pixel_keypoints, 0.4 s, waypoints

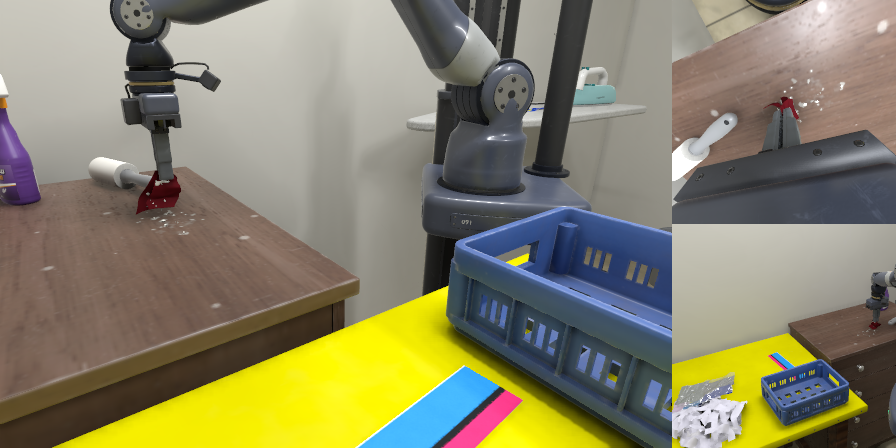R -273 -84 665, 0 94 35, 53 30 -79, 2. Camera 1027, 0 -94 -35

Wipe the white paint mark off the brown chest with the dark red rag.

R328337527338447521340451528
